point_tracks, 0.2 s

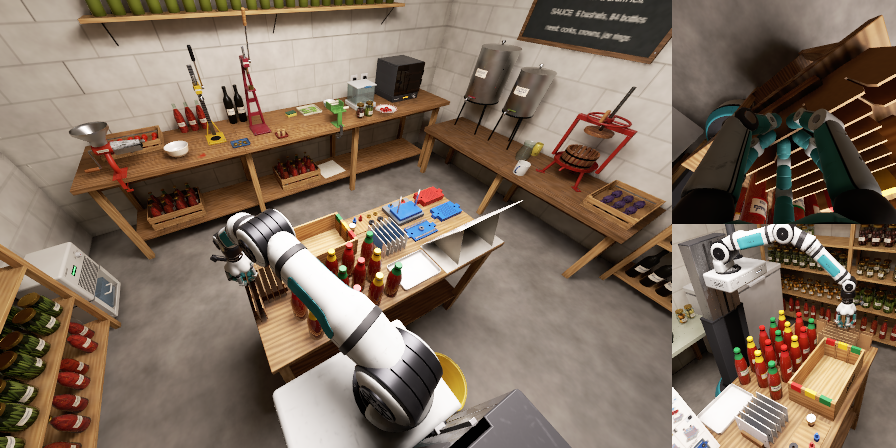R -383 228 1033, 0 70 71, 89 -33 32, 21, tips 0 -19 147, 17 -6 146, 11 15 146, -11 15 146, -17 -6 146. Base. Camera 1010, 0 -70 -72
0: (236.3, 260.2, 0.948)
1: (239.5, 278.9, 1.027)
2: (249.4, 275.0, 1.040)
3: (0.000, -0.019, 0.147)
4: (0.017, -0.006, 0.146)
5: (0.011, 0.015, 0.146)
6: (-0.011, 0.015, 0.146)
7: (-0.017, -0.006, 0.146)
base: (0.000, 0.000, 0.000)

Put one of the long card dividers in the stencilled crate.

0: (236.6, 260.5, 0.949)
1: (239.6, 279.2, 1.028)
2: (249.5, 275.3, 1.041)
3: (0.000, -0.018, 0.146)
4: (0.018, -0.006, 0.147)
5: (0.012, 0.015, 0.146)
6: (-0.012, 0.015, 0.146)
7: (-0.018, -0.006, 0.147)
